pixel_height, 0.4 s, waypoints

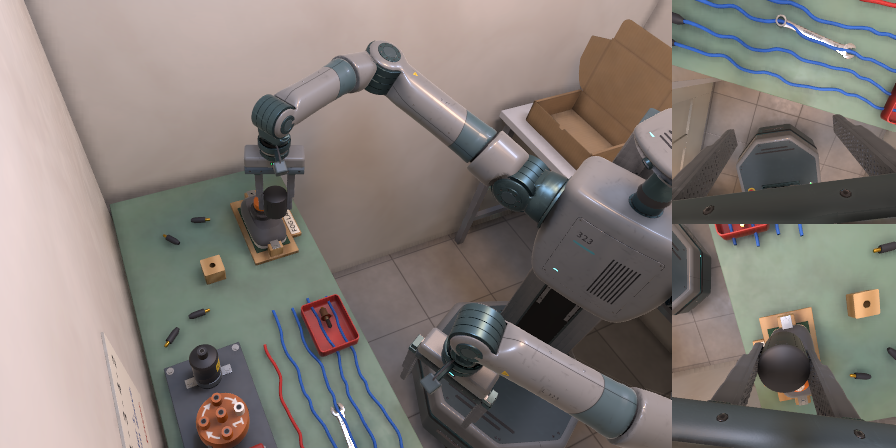R -66 919 804, 1 100 -1, -100 1 -7, 55. L 271 932 354, 0 100 0, -77 0 64, 128. Base. Camera 1096, 7 77 63, 100 -9 0

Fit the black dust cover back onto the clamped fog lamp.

R261187166501507500490 L435395164 B500500500
